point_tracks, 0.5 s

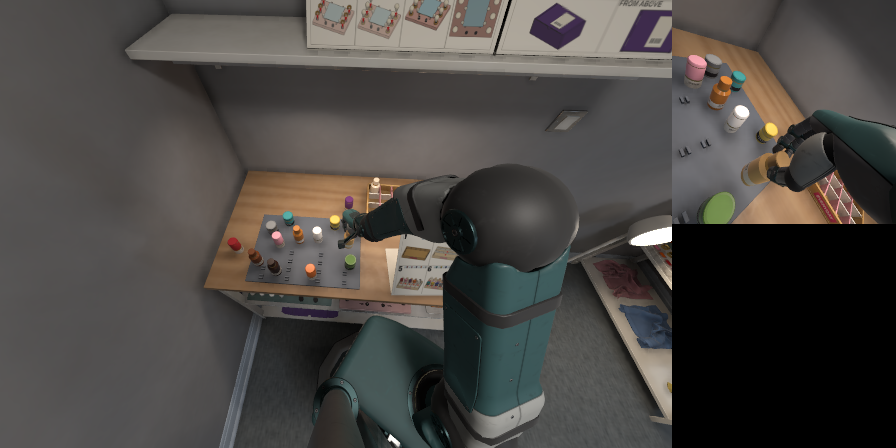R 48 28 790, 0 53 85, -30 -81 50, 18, tips 15 29 124, 24 61 125, 6 62 125. Base. Head 35 58. Camera 850, 0 -53 -85
0: (350.7, 211.5, 0.688)
1: (350.4, 235.5, 0.780)
2: (346.9, 226.6, 0.799)
3: (0.015, 0.029, 0.124)
4: (0.024, 0.061, 0.125)
5: (0.006, 0.062, 0.125)
base: (0.000, 0.000, 0.000)
head: (0.615, 1.014)

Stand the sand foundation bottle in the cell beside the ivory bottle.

0: (369.7, 183.0, 0.727)
1: (366.0, 207.6, 0.823)
2: (364.7, 202.6, 0.835)
3: (0.016, 0.043, 0.120)
4: (0.023, 0.053, 0.123)
5: (0.006, 0.055, 0.123)
